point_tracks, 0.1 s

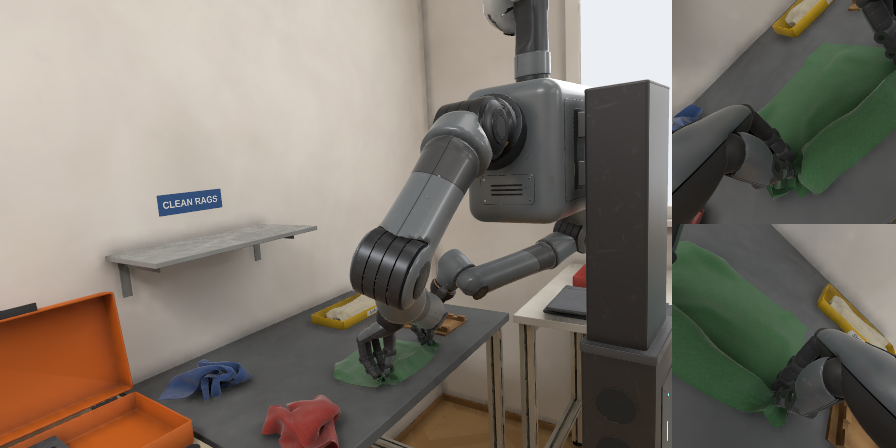R 235 306 1203, 15 98 10, -79 6 62, 0, tips 15 38 124, 24 49 124, 6 50 126, -13 48 121. L 109 333 1047, 14 99 8, 66 -3 -75, 0, tips 17 -42 124, 24 -54 125, 6 -51 126, -13 -47 121. Base. Camera 502, -8 -99 -13
0: (418.0, 294.9, 1.192)
1: (427.5, 339.4, 1.197)
2: (420.7, 338.6, 1.209)
3: (0.015, 0.038, 0.124)
4: (0.024, 0.049, 0.124)
5: (0.006, 0.050, 0.126)
6: (-0.013, 0.048, 0.121)
10: (375.5, 317.4, 1.038)
11: (385.9, 369.1, 1.040)
12: (379.5, 367.3, 1.055)
13: (0.017, -0.042, 0.124)
14: (0.024, -0.054, 0.125)
15: (0.006, -0.051, 0.126)
16: (-0.013, -0.047, 0.121)
base: (0.000, 0.000, 0.000)

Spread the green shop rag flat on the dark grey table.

0: (424.6, 296.0, 1.180)
1: (433.7, 340.9, 1.186)
2: (426.7, 340.1, 1.198)
3: (0.021, 0.071, 0.109)
4: (0.022, 0.030, 0.116)
5: (0.006, 0.039, 0.119)
10: (382.8, 319.0, 1.025)
11: (392.4, 371.2, 1.029)
12: (385.8, 369.2, 1.044)
13: (0.022, -0.074, 0.107)
14: (0.022, -0.035, 0.117)
15: (0.006, -0.039, 0.120)
16: (-0.013, -0.048, 0.121)
